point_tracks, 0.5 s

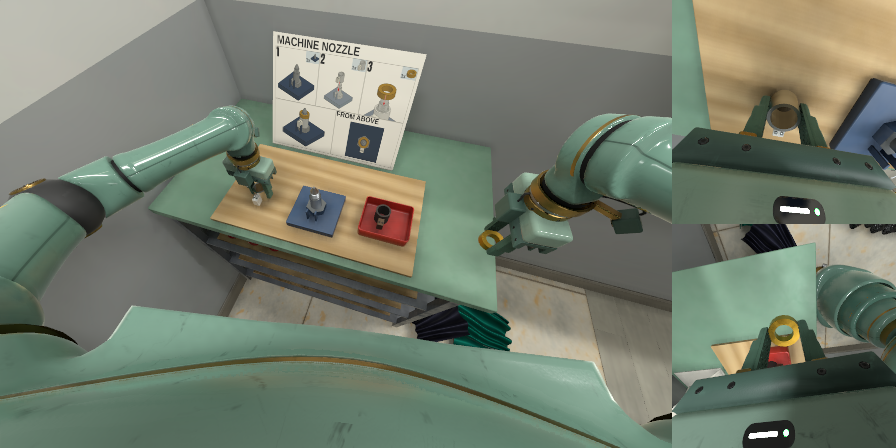R 297 28 420, 0 48 88, -23 85 -47, 38. L -210 -92 632, -1 48 88, 96 26 -13, 38. Base. Camera 547, 0 -49 -87
0: (546.1, 201.9, 0.315)
1: (492.0, 224.7, 0.434)
2: (495.1, 252.2, 0.407)
10: (246.0, 159.3, 0.526)
11: (269.9, 192.9, 0.628)
12: (251.0, 187.9, 0.636)
base: (0.000, 0.000, 0.000)

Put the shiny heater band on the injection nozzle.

0: (546.5, 201.8, 0.315)
1: (492.4, 226.8, 0.431)
2: (495.1, 249.8, 0.409)
10: (237.4, 123.7, 0.436)
11: (265.3, 169.3, 0.538)
12: (246.7, 164.6, 0.544)
